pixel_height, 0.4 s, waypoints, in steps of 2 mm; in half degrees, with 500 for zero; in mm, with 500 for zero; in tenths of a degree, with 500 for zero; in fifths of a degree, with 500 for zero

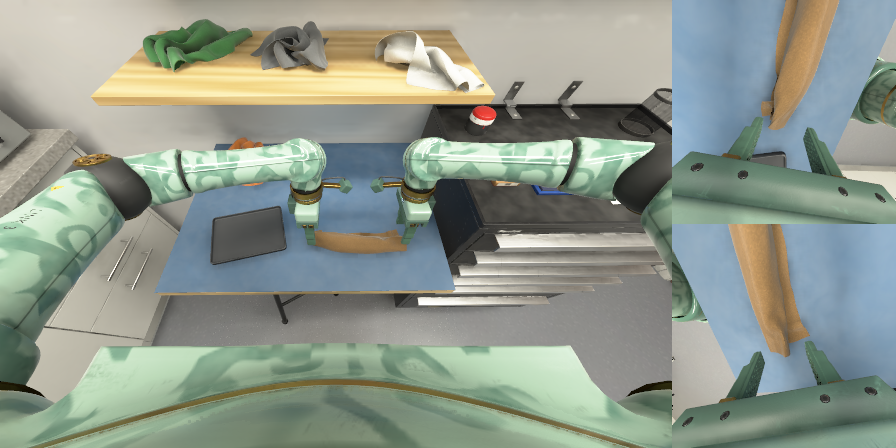R 175 504 296, 1 99 -17, -1 17 99, 57. L -61 503 294, 0 99 -16, -1 -16 -99, 57. Base. Head 0 58. Camera 1381, 0 85 53, 100 0 0

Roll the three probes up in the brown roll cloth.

R403232438523500500504 L311233438523500500504 B500500500
